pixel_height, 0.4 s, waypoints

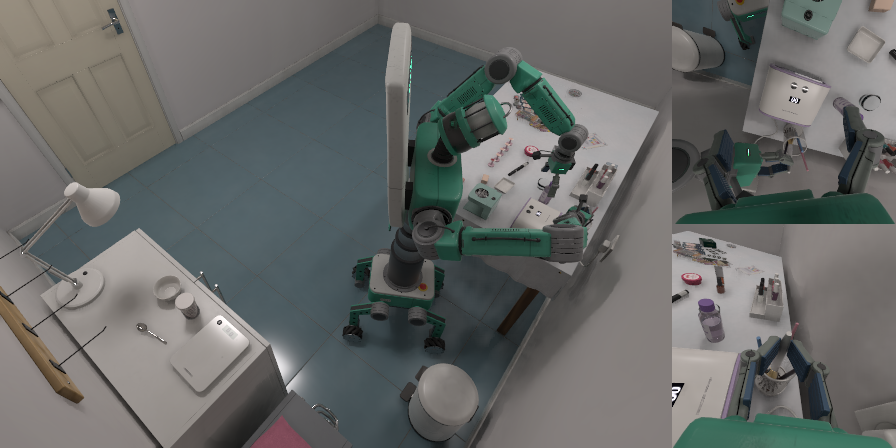R 952 1164 1001, 70 35 62, 68 -4 -74, 12. L 788 1073 1058, 0 100 0, 15 0 99, 116. Base. Camera 1300, -1 78 63, 100 1 0

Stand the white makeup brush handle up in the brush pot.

R580215106500500500488 L546183227 B500500500
